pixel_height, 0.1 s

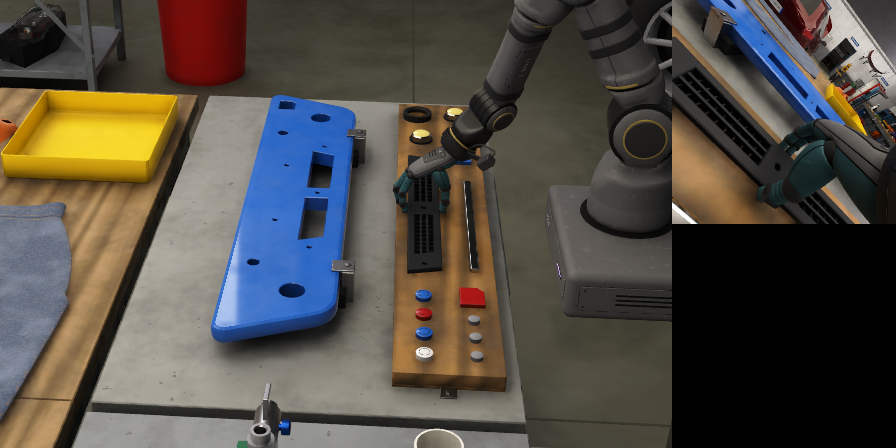R 167 957 1708, -1 100 0, -100 -1 6, 52, tips 12 5 105, 18 70 105, 3 70 105. Base. Camera 969, 1 50 86, 100 -2 0

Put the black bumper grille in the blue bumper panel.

R421191040500500500485t501511499i500495500m500497500 B500500500
